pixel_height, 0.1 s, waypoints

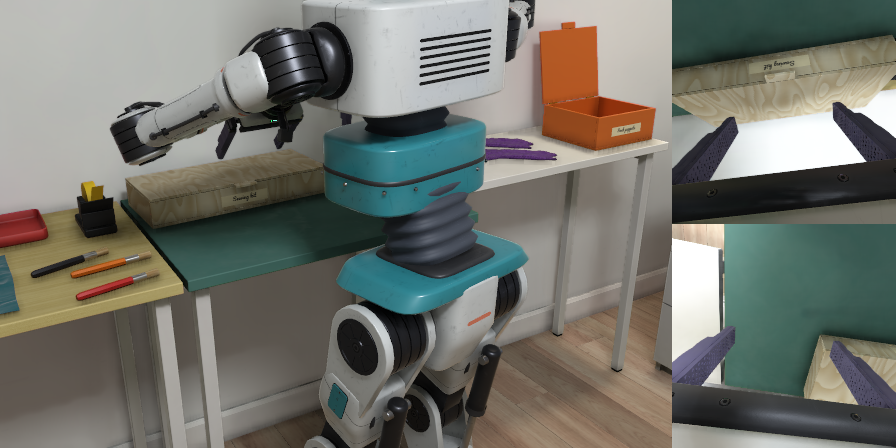R 73 418 1689, -9 98 15, -86 0 -51, 128. L -196 416 1535, -38 67 64, -86 0 -51, 128. Base. Camera 580, -1 36 93, 100 2 0

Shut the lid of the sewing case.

R370127162499500499500 L249143170500499500500
